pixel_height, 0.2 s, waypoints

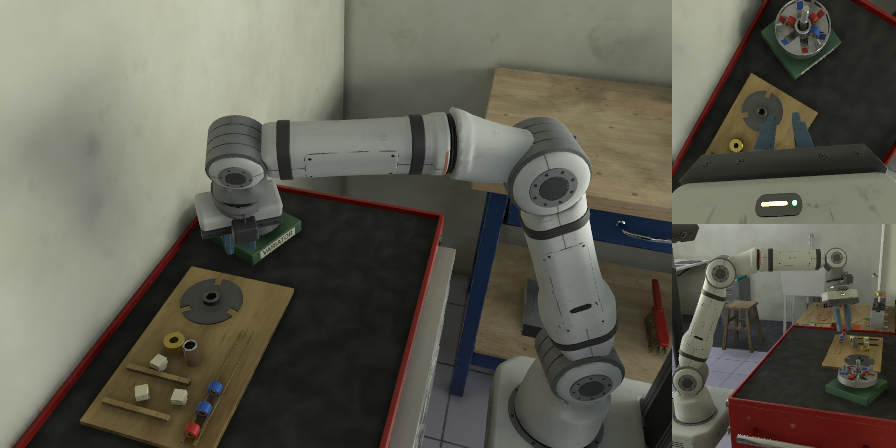R -142 577 683, -12 93 35, 95 0 33, 23. Base. Camera 708, 0 62 78, 100 0 0

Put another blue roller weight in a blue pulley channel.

R232302104518443512500 B500500500
